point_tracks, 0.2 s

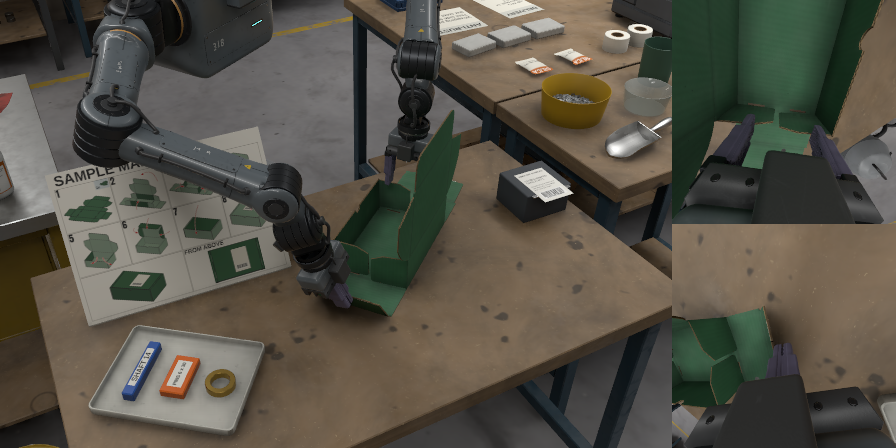R 12 141 1342, 37 65 67, -42 76 -50, 1. L 161 -92 1608, -3 82 57, -89 -28 35, 79. Base. Camera 1002, -2 -79 -61
0: (316.9, 258.9, 1.262)
1: (344.0, 293.6, 1.347)
2: (339.2, 302.9, 1.336)
10: (411.8, 133.9, 1.540)
11: (386.5, 176.2, 1.625)
12: (427.8, 187.6, 1.590)
base: (0.000, 0.000, 0.000)

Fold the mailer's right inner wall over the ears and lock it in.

0: (312.9, 255.0, 1.264)
1: (349.8, 275.4, 1.359)
2: (336.9, 303.5, 1.334)
10: (410.9, 136.6, 1.546)
11: (385.8, 178.4, 1.632)
12: (427.0, 189.8, 1.597)
